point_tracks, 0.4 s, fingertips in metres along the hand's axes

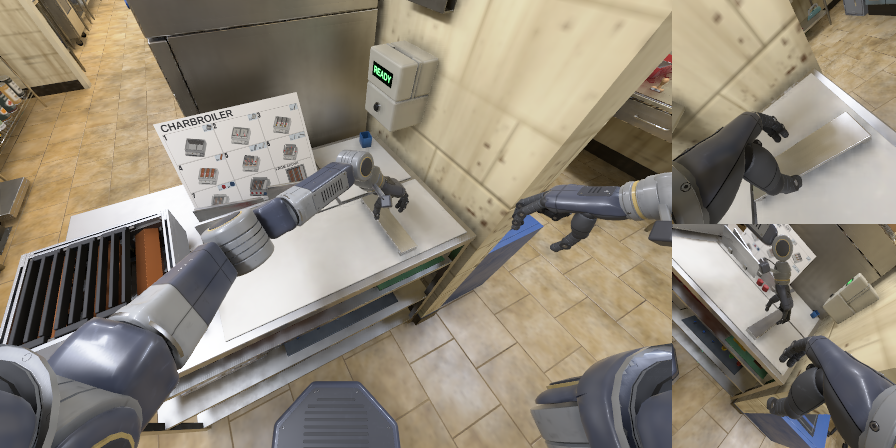R 400 19 504, 0 61 79, -65 -60 47, 58, tips 15 11 125, 24 83 125, 6 84 125, -10 40 66, -21 39 59. L 157 -38 761, 3 61 80, -90 36 -24, 62, tips 15 -8 125, 24 -85 125, 6 -85 125, -10 -40 66, -21 -39 60. Base. Head 0 52. Camera 647, 0 -61 -79
0: (583.7, 189.4, 0.409)
1: (557.5, 245.5, 0.486)
2: (517.5, 221.0, 0.522)
3 thumb: (0.015, 0.011, 0.125)
4 index: (0.024, 0.083, 0.125)
5 middle: (0.006, 0.084, 0.125)
6 ring: (-0.010, 0.040, 0.066)
7 little: (-0.021, 0.039, 0.059)
10: (393.7, 180.7, 0.666)
11: (375.6, 215.0, 0.752)
12: (399.0, 205.6, 0.771)
13 thumb: (0.015, -0.008, 0.125)
14 index: (0.024, -0.085, 0.125)
15 middle: (0.006, -0.085, 0.125)
16 ring: (-0.010, -0.040, 0.066)
17 little: (-0.021, -0.039, 0.060)
base: (0.000, 0.000, 0.000)
head: (0.000, 0.908)

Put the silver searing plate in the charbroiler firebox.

0: (583.6, 189.5, 0.409)
1: (557.5, 245.5, 0.486)
2: (517.6, 221.1, 0.522)
3 thumb: (0.015, 0.011, 0.124)
5 middle: (0.006, 0.083, 0.125)
10: (392.5, 187.1, 0.685)
11: (375.2, 220.0, 0.770)
12: (398.2, 210.6, 0.789)
